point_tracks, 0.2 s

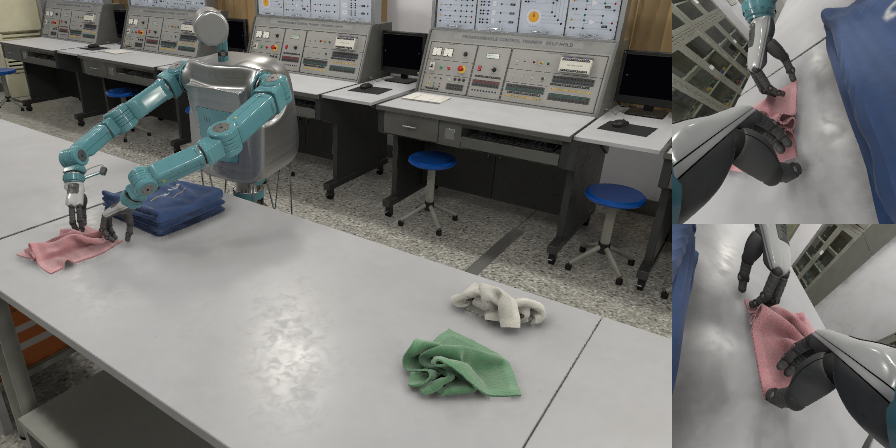R -818 3 1841, 1 92 40, 16 39 -91, 31, tips 15 24 125, 21 70 125, 4 70 125. L -665 41 1763, -2 90 43, 99 6 -9, 27, tips 15 -26 124, 21 -67 125, 4 -68 125. Base. Camera 1598, 0 -91 -42
0: (73.9, 189.0, 1.793)
1: (83.1, 220.8, 1.864)
2: (79.2, 227.1, 1.818)
3: (0.015, 0.024, 0.125)
4: (0.021, 0.070, 0.125)
5: (0.004, 0.070, 0.125)
10: (113.6, 200.3, 1.711)
11: (126.7, 236.6, 1.761)
12: (112.2, 235.7, 1.765)
13: (0.015, -0.026, 0.124)
14: (0.021, -0.067, 0.125)
15: (0.004, -0.068, 0.125)
base: (0.000, 0.000, 0.000)

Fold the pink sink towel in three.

0: (74.0, 189.4, 1.794)
1: (83.2, 221.2, 1.865)
2: (79.3, 227.5, 1.819)
3: (0.015, 0.024, 0.124)
5: (0.004, 0.071, 0.125)
10: (113.7, 200.8, 1.712)
11: (126.8, 237.0, 1.761)
12: (112.2, 236.1, 1.765)
13: (0.016, -0.026, 0.124)
15: (0.004, -0.067, 0.125)
